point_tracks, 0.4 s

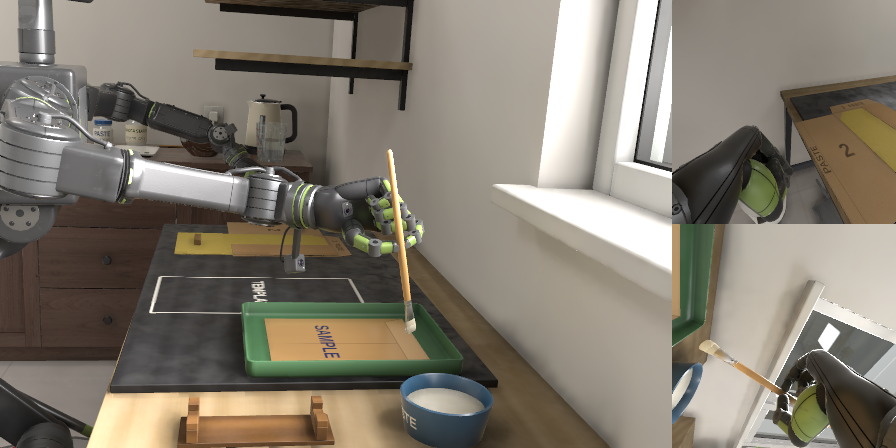R 85 27 875, 46 41 -78, 88 -32 35, 0, tips 18 36 106, 19 54 108, 6 45 63, -11 43 56, -22 42 51. L -187 -47 1814, 5 93 -36, -98 -2 -19, 0, tips 21 -44 80, 17 -47 124, 6 -44 74, -10 -40 66, -22 -39 60. Base. Camera 413, 6 -97 -22
0: (356.7, 206.3, 0.970)
1: (397.3, 247.5, 0.872)
2: (411.1, 242.1, 0.879)
3: (0.018, 0.036, 0.106)
4: (0.019, 0.054, 0.108)
5: (0.006, 0.045, 0.063)
6: (-0.011, 0.043, 0.056)
7: (-0.022, 0.042, 0.051)
10: (261.2, 162.0, 1.858)
11: (257.9, 204.3, 1.812)
12: (265.7, 204.5, 1.816)
13: (0.021, -0.044, 0.080)
14: (0.017, -0.047, 0.124)
15: (0.006, -0.044, 0.074)
16: (-0.010, -0.040, 0.066)
17: (-0.022, -0.039, 0.060)
base: (0.000, 0.000, 0.000)

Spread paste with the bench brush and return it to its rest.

0: (334.7, 194.7, 1.056)
1: (383.9, 227.6, 0.968)
2: (394.7, 222.9, 0.979)
3: (0.019, 0.052, 0.098)
4: (0.023, 0.035, 0.093)
10: (261.2, 162.0, 1.858)
11: (257.8, 204.2, 1.812)
12: (265.7, 204.5, 1.816)
13: (0.022, -0.045, 0.080)
14: (0.017, -0.048, 0.125)
15: (0.006, -0.043, 0.075)
17: (-0.022, -0.038, 0.060)
